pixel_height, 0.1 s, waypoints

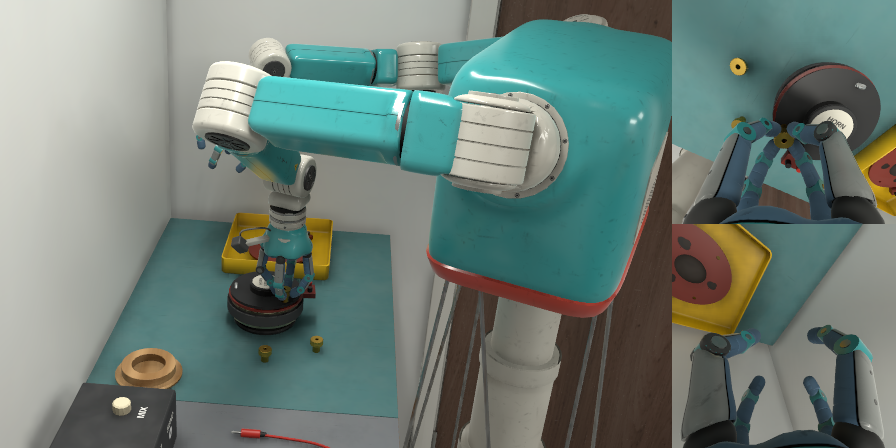R -181 589 1480, -41 91 8, -88 -42 23, 70, tips 0 -41 123, 42 0 123, 0 42 123, -41 0 123. L -39 715 1203, 0 100 1, -98 0 21, 15, tips 0 14 122, 14 0 122, 0 -15 122, -15 0 122. Base. Camera 801, 3 44 90, 100 -7 0

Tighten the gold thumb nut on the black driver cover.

R221154213500500500501t500500500i500500499m500500500r500500500 L284288087500556500486t500485491i477500485m500523486r523500486 B500500499
